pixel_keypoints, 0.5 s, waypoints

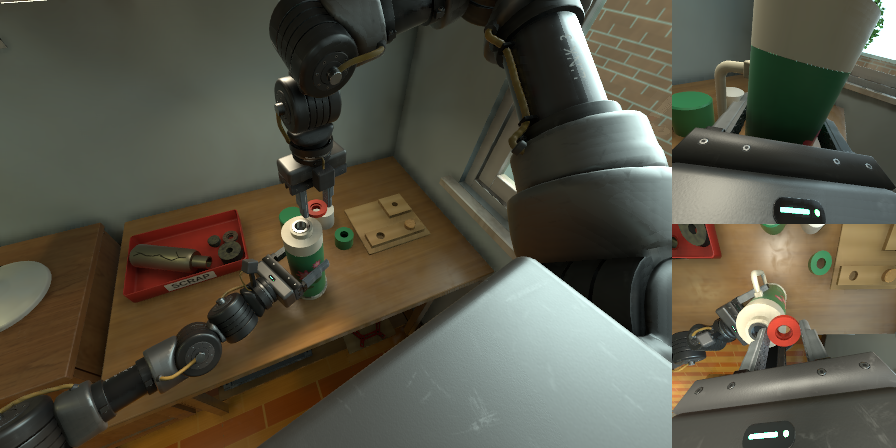R -40 -37 537, 0 64 76, 83 -43 36, 43. L -60 69 634, 69 -56 46, 72 52 -45, 82. Base. Camera 658, 0 -65 -76

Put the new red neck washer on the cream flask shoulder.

R456413473453502470472477482 L433593501487560504460527497 B501500500
